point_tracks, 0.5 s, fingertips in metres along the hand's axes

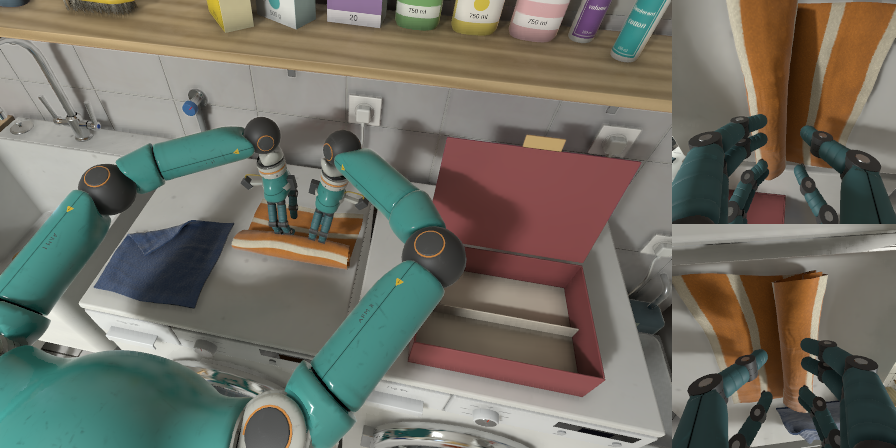R -35 9 979, -20 66 73, -22 69 -69, 36, tips 0 -27 146, 12 26 147, -12 27 147. L -108 -6 990, 16 72 68, 24 -69 68, 36, tips 0 27 145, 12 -26 147, -12 -26 147. Base. Camera 835, 0 -65 -76
0: (330.1, 190.2, 0.892)
1: (323.1, 218.6, 0.999)
2: (317.2, 235.5, 0.960)
3 thumb: (0.000, -0.027, 0.146)
4 index: (0.012, 0.026, 0.147)
5 middle: (-0.012, 0.027, 0.147)
10: (276.0, 180.1, 0.909)
11: (292.6, 212.3, 1.009)
12: (285.2, 228.6, 0.971)
13 thumb: (0.000, 0.027, 0.145)
14 index: (0.012, -0.026, 0.147)
15 middle: (-0.012, -0.026, 0.147)
base: (0.000, 0.000, 0.000)

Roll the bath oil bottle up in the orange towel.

0: (317.0, 224.3, 0.823)
1: (313.8, 242.8, 0.939)
2: (306.6, 264.1, 0.908)
4 index: (0.012, 0.027, 0.147)
10: (259.3, 213.3, 0.841)
11: (281.2, 236.1, 0.950)
12: (274.0, 257.1, 0.919)
13 thumb: (0.000, 0.027, 0.146)
14 index: (0.012, -0.027, 0.146)
